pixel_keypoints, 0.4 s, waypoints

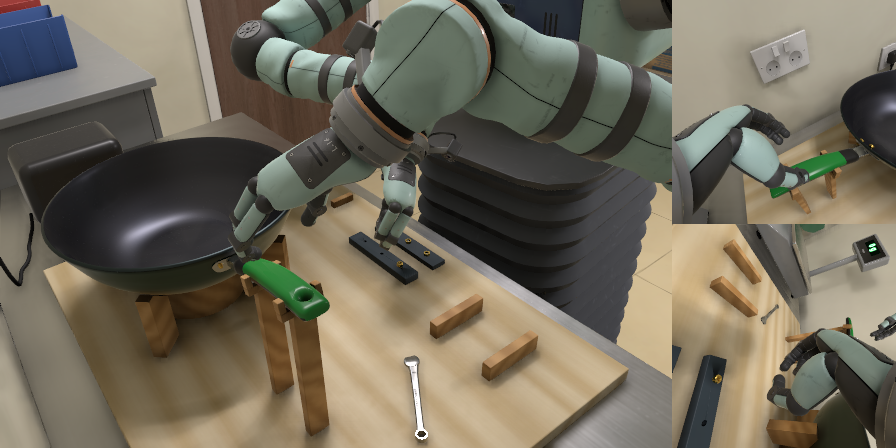R 57 25 777, -35 84 42, -1 45 -89, 2, tips 15 28 90, 15 49 92, 5 37 59. L -48 4 512, -20 55 81, 81 -37 45, 46, tips 12 -10 105, 18 -69 105, 3 -69 105. Base. Camera 1397, -7 -83 -56

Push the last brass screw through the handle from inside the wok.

R604441550558538553562556550t500497501i499506500m500500502 L464366500477484502408530498t500501500i500500500m500500500 B500500500
